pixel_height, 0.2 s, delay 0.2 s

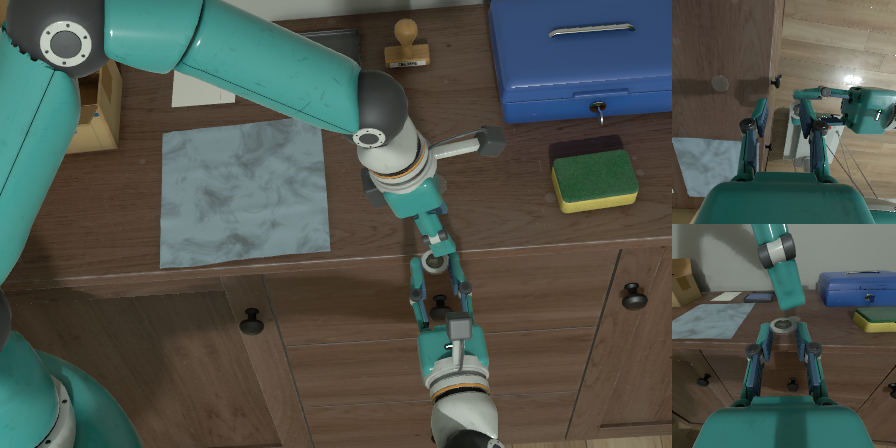R 28 1014 581, -11 0 99, 99 0 11, 30. L 32 964 611, 27 96 4, 12 0 -99, 41. Camera 1080, -7 84 54, 100 9 0

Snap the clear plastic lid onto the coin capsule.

R435270065500500500491 L435179091498500515505
